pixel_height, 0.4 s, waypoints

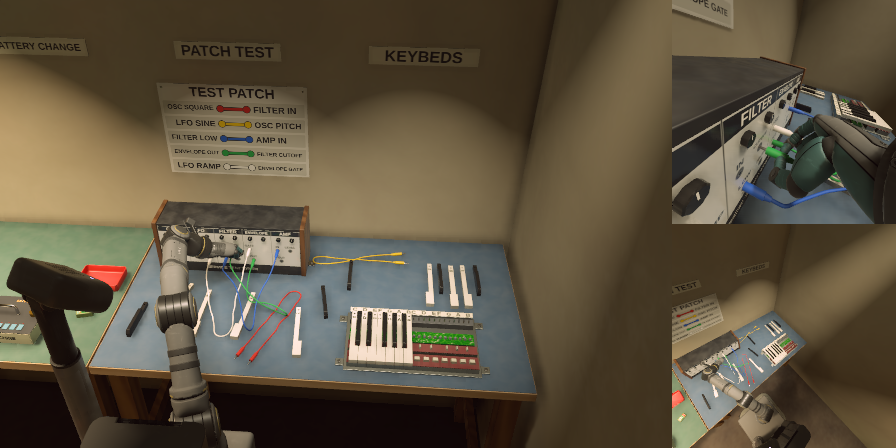R -309 1158 1455, 13 83 54, 99 -9 -10, 0, tips 15 30 90, 16 47 92, 5 38 52. Base. Camera 1244, 0 58 81, 100 0 0

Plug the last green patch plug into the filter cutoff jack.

R232253087500500500500t504522486i506479483m500500501 B500500500
